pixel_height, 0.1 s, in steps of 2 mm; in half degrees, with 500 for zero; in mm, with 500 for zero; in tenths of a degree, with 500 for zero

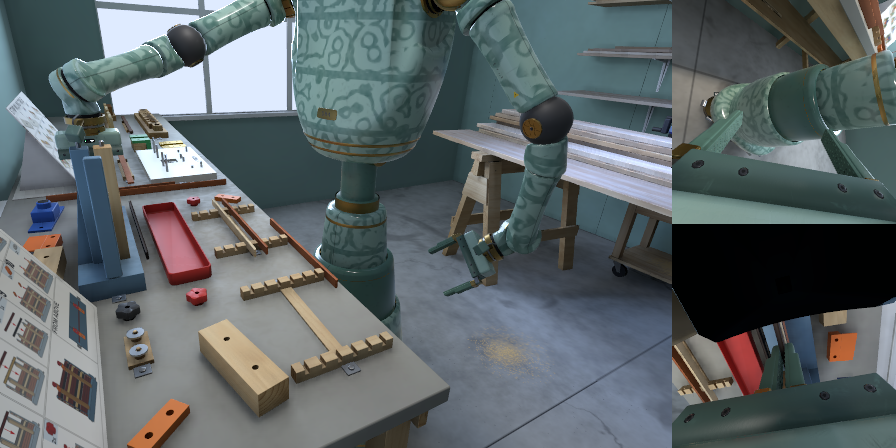R -484 295 825, 0 100 0, -87 1 -50, 5. L 294 519 933, -75 62 24, -23 -58 78, 110. Base. Camera 1258, 2 39 92, 100 -4 0

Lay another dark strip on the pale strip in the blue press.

R099193476500500501495 L440270369 B500500500
